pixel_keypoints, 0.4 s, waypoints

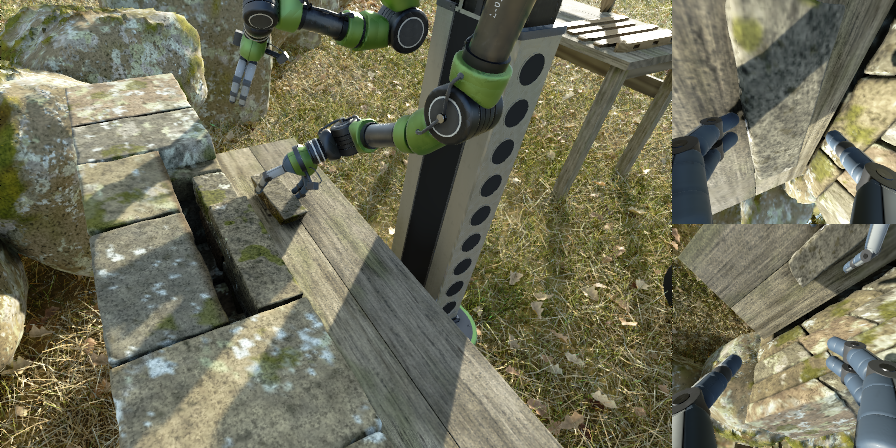R -232 -334 1074, -35 72 60, -2 63 -77, 93, tips 0 -56 145, 12 55 147, -12 54 147. L -149 -86 1120, -57 56 60, -75 -5 -66, 96, tips 0 56 146, 12 -56 146, -12 -59 146. Base. Camera 1389, 5 -76 -65

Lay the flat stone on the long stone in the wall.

R418229500t500500500i500500500m500501499 L462405494422452504464451502t500500500i500493499m500503501 B500500500
